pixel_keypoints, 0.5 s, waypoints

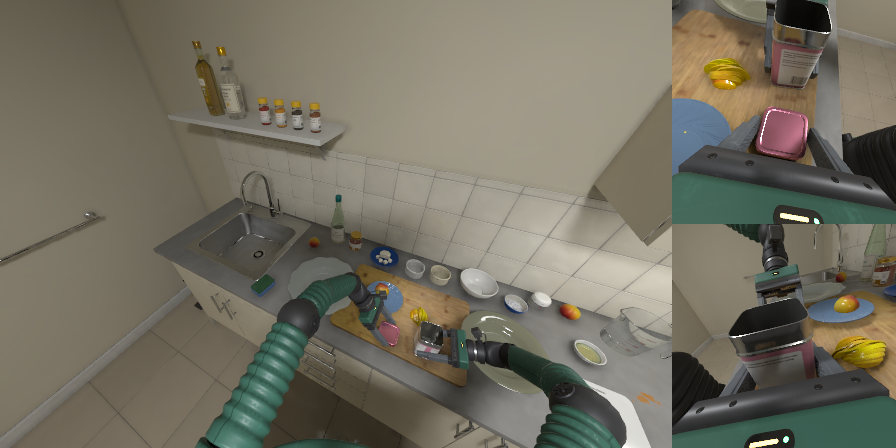R 307 425 807, -90 6 44, 33 -58 75, 74. L 198 410 852, 57 78 25, -45 55 -70, 81. Base. Head 8 38. Camera 888, 0 -79 -62

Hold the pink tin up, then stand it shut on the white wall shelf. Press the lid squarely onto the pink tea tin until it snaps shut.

R622681494584690499585656490 L535622485548671489555640481 B500500500 E499500
